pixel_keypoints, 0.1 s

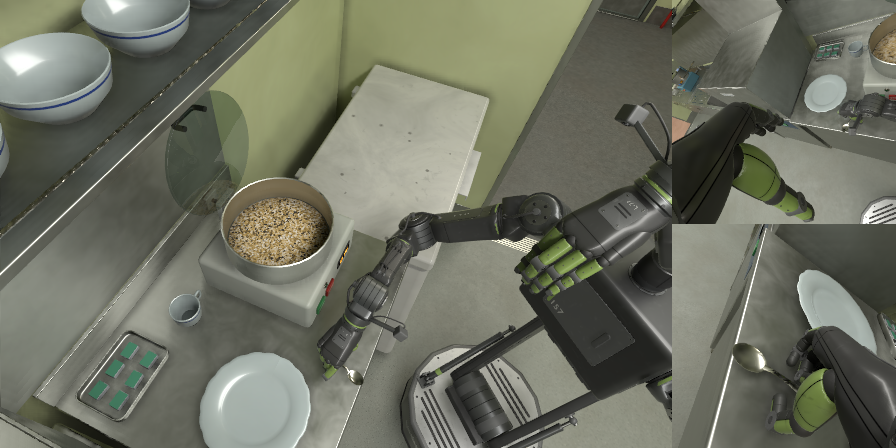R 7 342 1032, -7 61 79, -64 58 -50, 22, tips 16 21 106, 17 73 107, 6 44 74, -10 40 66, -21 39 60. L 316 50 605, -6 59 80, 93 -27 26, 96, tips 15 12 123, 21 -106 124, 4 -106 125, -13 -107 122, -28 -104 102. Camera 1030, 6 -59 -80

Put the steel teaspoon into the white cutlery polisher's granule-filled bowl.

R506680505508697506495720502t500500500i500500500m500500500l500500500 L767472500750533500687568500
